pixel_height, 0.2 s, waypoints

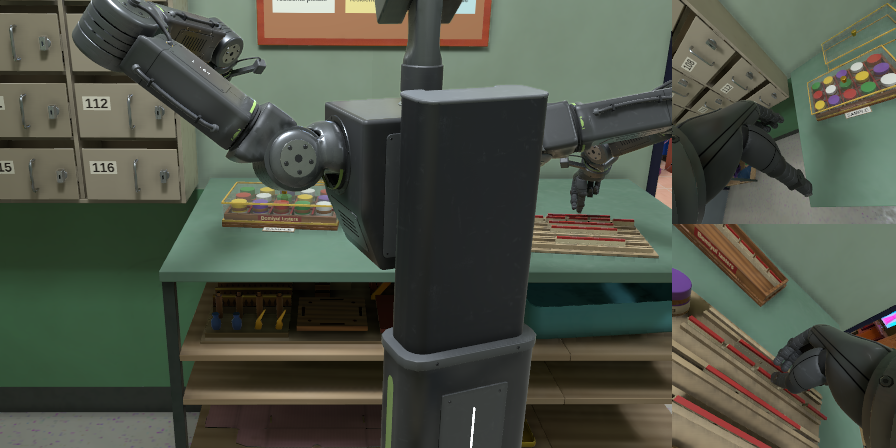R 573 521 1581, 0 100 1, 12 -1 99, 8, tips 13 29 104, 20 50 105, 5 50 105, -8 34 55, -18 33 50. L -233 303 1408, 0 100 0, 36 0 -93, 81, tips 13 10 103, 18 -89 104, 3 -90 105, -11 -90 102, -24 -88 86. Base. Camera 581, 0 34 94, 100 -1 0

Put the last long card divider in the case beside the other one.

R579207058500500500501t500500500i500500500m500500500r500500500l500500500 L218127278 B500500500
